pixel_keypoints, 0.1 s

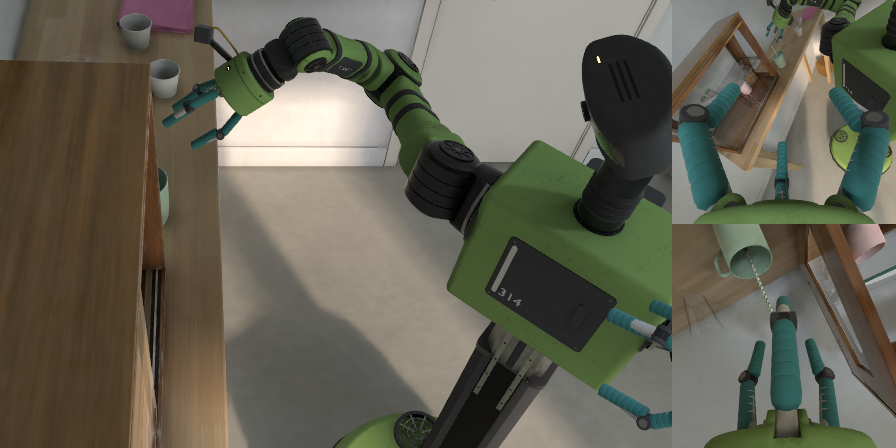R -238 -156 1108, -85 46 27, 25 79 -56, 63. L 278 109 698, -67 -35 65, 73 -47 50, 102. Camera 2085, 13 -65 -75

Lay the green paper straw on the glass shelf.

R389313521327336524326390520 L886758500
